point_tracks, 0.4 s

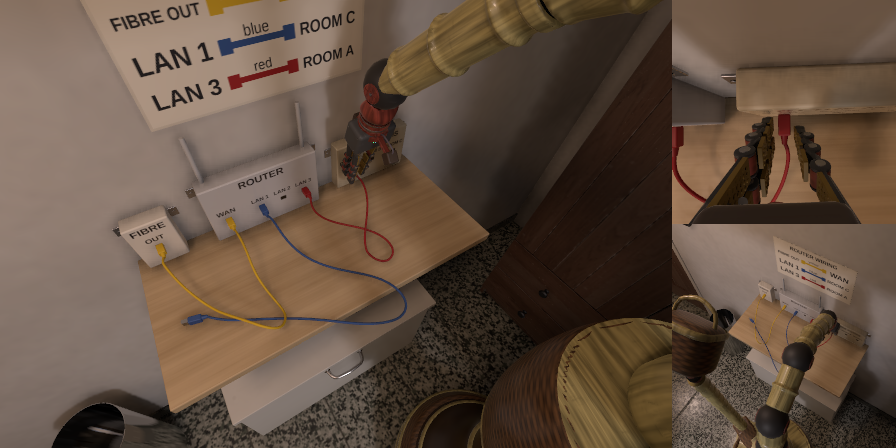R 49 -134 811, -14 38 91, 87 -40 30, 25. Camera 624, -1 -62 -78
0: (365.5, 139.9, 0.702)
1: (347.0, 172.7, 0.805)
2: (362.1, 166.4, 0.818)

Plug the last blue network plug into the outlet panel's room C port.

0: (366.5, 137.5, 0.693)
1: (347.7, 171.0, 0.796)
2: (362.9, 164.7, 0.810)
